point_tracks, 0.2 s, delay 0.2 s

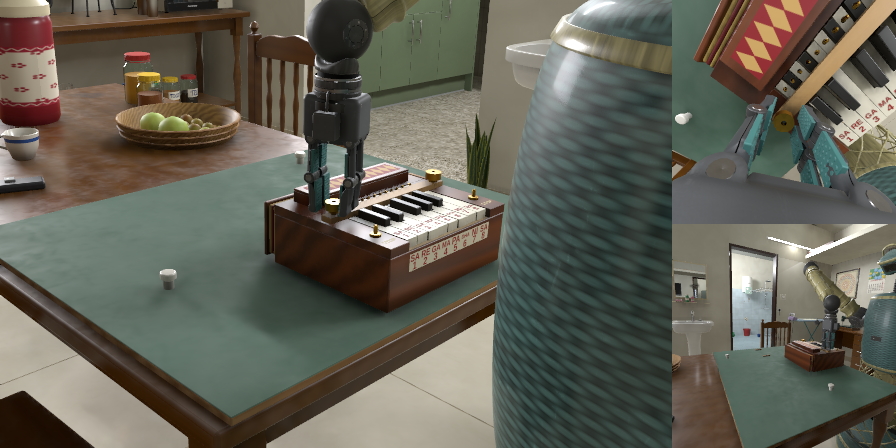R -3 -38 1091, -3 93 36, 93 16 -33, 31. Base. Camera 508, 3 -93 -36
0: (336.0, 112.5, 1.047)
1: (316.4, 193.5, 1.099)
2: (350.3, 198.9, 1.082)
base: (0.000, 0.000, 0.000)

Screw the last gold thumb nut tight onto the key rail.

0: (335.5, 112.6, 1.047)
1: (313.9, 194.0, 1.097)
2: (352.3, 198.5, 1.084)
